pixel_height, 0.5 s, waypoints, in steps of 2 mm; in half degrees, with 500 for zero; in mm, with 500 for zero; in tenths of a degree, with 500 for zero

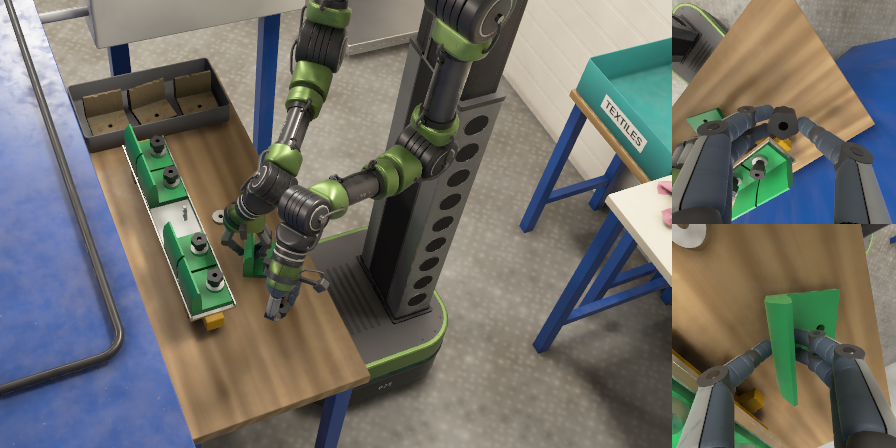R -25 1551 1117, 12 99 1, 99 -12 1, 18, tips 0 -20 145, 12 15 147, -12 15 147. L 47 1420 892, 1 100 0, -39 0 -92, 25, tips 0 22 145, 12 -19 146, -12 -20 145. Base. Camera 2438, 9 79 61, 99 -11 0

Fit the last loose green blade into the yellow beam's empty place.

R247238463500497500483t500525489i500482492m500483493 L280305509500500500485t500478492i500519492m500517493
